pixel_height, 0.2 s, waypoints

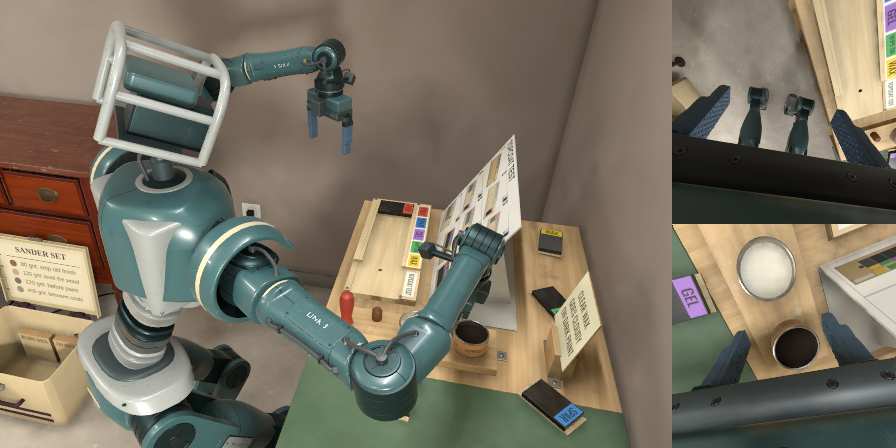R 227 738 785, -8 96 25, 35 -21 91, 78. L -12 581 1221, 0 100 0, 67 0 -74, 110. Base. Camera 845, 0 56 83, 100 -1 0

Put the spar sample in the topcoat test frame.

R471334099498515505500 L328140263 B500500500
